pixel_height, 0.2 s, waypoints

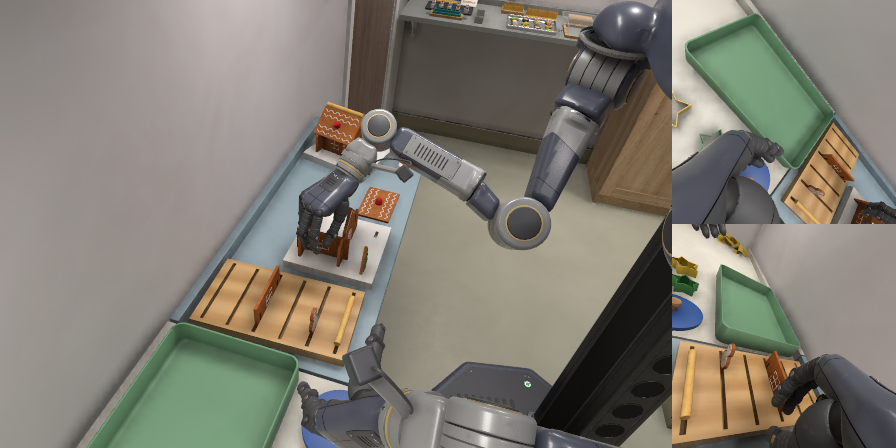R 3 617 650, -12 97 -21, -74 -23 -63, 18, tips 15 30 124, 24 63 125, 7 64 125, -10 40 66, -21 39 59. L 32 497 316, -4 37 93, 69 -66 29, 96, tips 15 12 123, 21 -106 124, 4 -106 125, -13 -107 122, -28 -104 102. Base. Camera 722, 3 66 75, 100 -5 0

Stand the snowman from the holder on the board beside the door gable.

R320249104490514494501t500501500i500499500m500500500r500501499l500500500 L341363225500500500500 B500500500
